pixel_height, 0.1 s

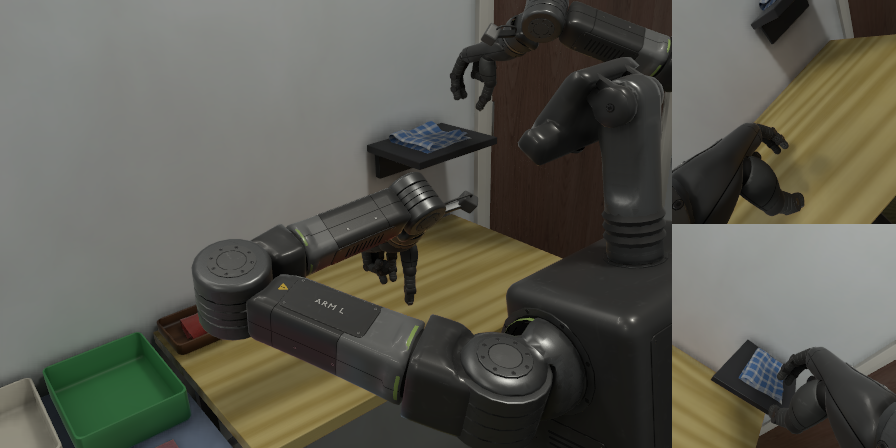R 233 320 1247, -15 97 21, -56 -26 79, 36, tips 15 21 124, 24 72 125, 6 72 125, -10 40 66, -22 39 59. L 62 570 984, 0 100 0, 35 0 -94, 66, tips 15 -6 125, 24 -87 126, 6 -87 126, -10 -40 66, -21 -39 60. Base. Camera 672, -3 41 91, 100 8 0

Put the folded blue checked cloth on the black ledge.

done
